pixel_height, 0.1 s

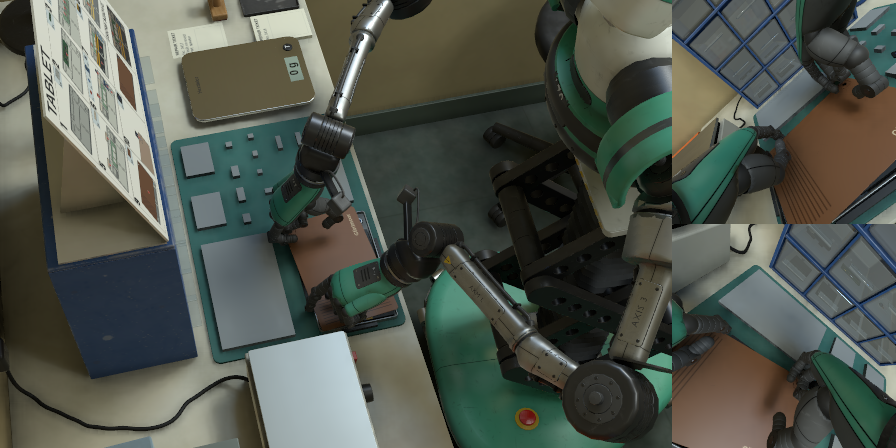R -21 1346 931, 35 93 9, -91 36 -23, 27, tips 16 18 107, 16 77 109, 7 44 74, -10 40 66, -22 39 60. L 38 1358 797, -5 100 -1, 99 5 15, 0, tips 32 -78 95, 28 -108 122, 5 -41 64, -10 -38 59, -22 -37 55. Base. Camera 1370, 1 82 58, 100 -1 0

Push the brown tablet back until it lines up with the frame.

R315226029499492502499i500500500m500500500r500500501l500500500 L350309012500500500500t500500500i500506502m500500500r500501500l501500500 B500500500
